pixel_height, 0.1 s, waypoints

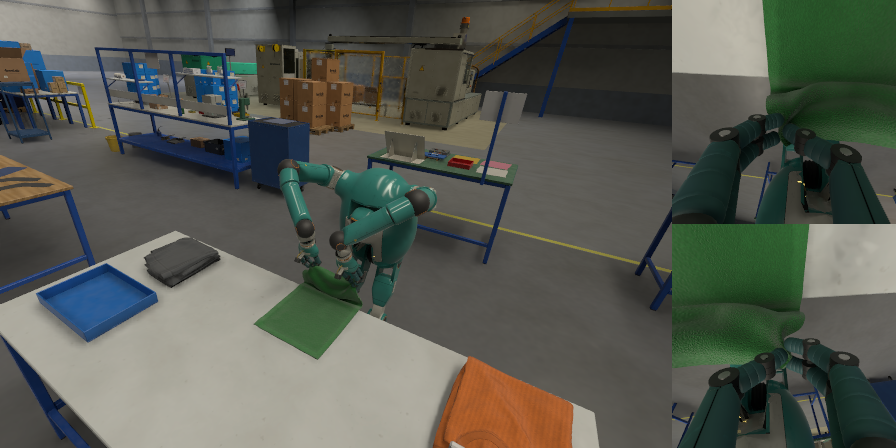R -71 782 1158, 8 93 37, -87 -11 47, 0, tips 0 -5 141, 12 8 144, -12 8 145. L 105 784 1049, 28 93 24, -83 11 55, 0, tips 0 7 142, 12 -8 145, -12 -11 145. Base. Camera 909, 2 45 89, 100 -5 0

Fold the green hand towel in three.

R312257151495500503500t500519489i500482491m500482491 L353274149495500503500t500479488i500520490m500521490 B501500500
